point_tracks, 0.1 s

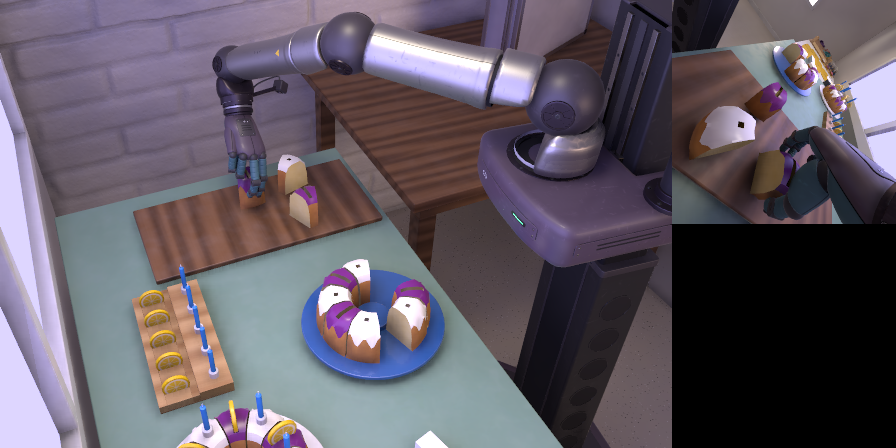R -183 -90 1464, -19 80 57, 44 58 -68, 67, tips 15 5 125, 24 87 126, 6 86 126, -10 40 66, -22 39 59. Base. Camera 945, 0 -76 -65
0: (253.7, 128.9, 1.396)
1: (239.4, 168.6, 1.494)
2: (254.3, 191.2, 1.435)
3: (0.015, 0.005, 0.125)
4: (0.024, 0.087, 0.126)
5: (0.006, 0.086, 0.126)
6: (-0.010, 0.040, 0.066)
7: (-0.022, 0.039, 0.059)
base: (0.000, 0.000, 0.000)

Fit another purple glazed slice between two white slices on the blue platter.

0: (253.8, 130.1, 1.398)
1: (240.8, 171.8, 1.490)
2: (252.8, 189.9, 1.442)
3: (0.015, 0.014, 0.125)
4: (0.024, 0.077, 0.126)
5: (0.006, 0.074, 0.126)
6: (-0.010, 0.041, 0.065)
7: (-0.021, 0.039, 0.059)
